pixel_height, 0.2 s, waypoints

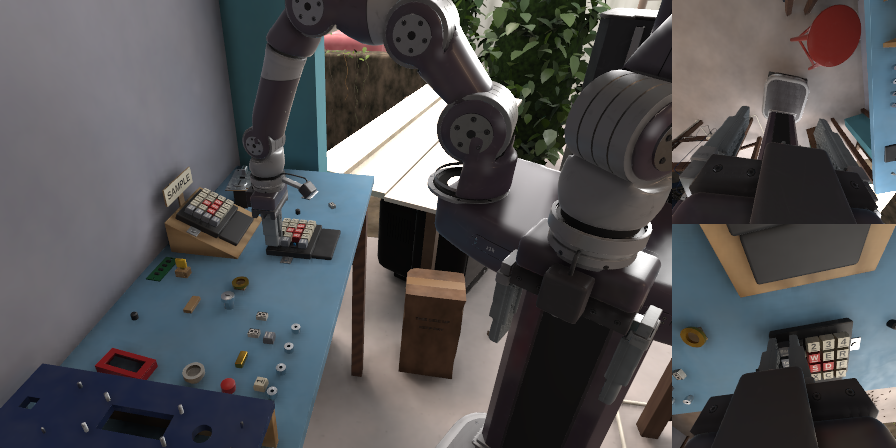R -140 549 829, 0 100 0, 19 0 98, 17. L 202 336 304, 0 100 0, -72 0 69, 94. Base. Camera 585, -1 53 85, 100 1 0

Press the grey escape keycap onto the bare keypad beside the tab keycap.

R274240026499500500490 L550351250500500500500 B500500500
